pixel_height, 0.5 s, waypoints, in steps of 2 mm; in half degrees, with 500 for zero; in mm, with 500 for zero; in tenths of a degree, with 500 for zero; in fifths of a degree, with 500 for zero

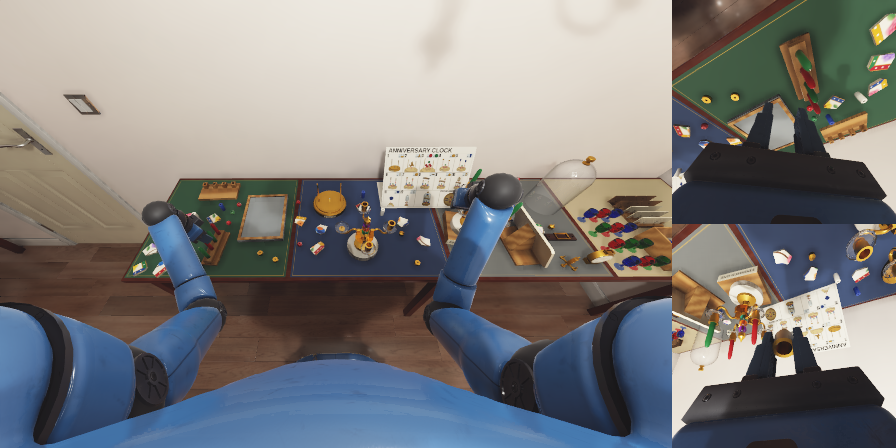R 379 522 444, 19 82 53, -97 6 25, 26. L -489 704 446, 0 96 28, -80 -17 57, 32. Base. Head -1 54. Camera 1681, 0 81 58, 100 0 0

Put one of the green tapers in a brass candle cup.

R460204580500500500496 L194242464506441477497
